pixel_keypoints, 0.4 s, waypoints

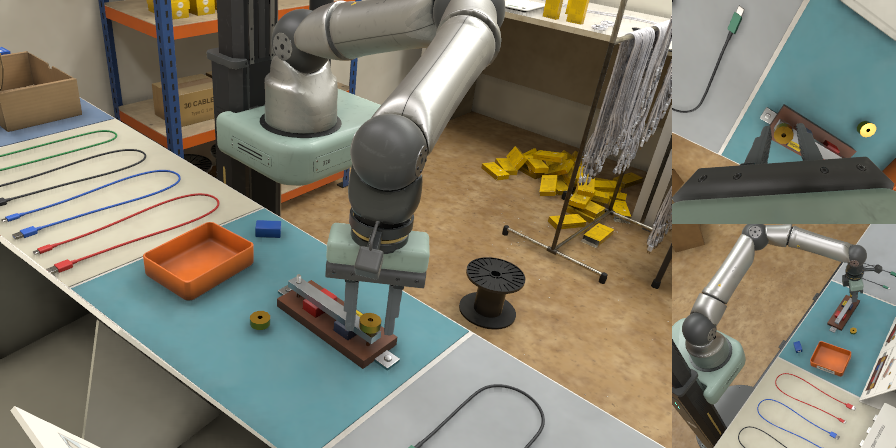R 41 117 740, -6 85 52, -99 -11 7, 36. Base. Camera 1337, 5 -85 -52

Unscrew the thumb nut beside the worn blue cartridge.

R542517500548638508518644491 B500500500
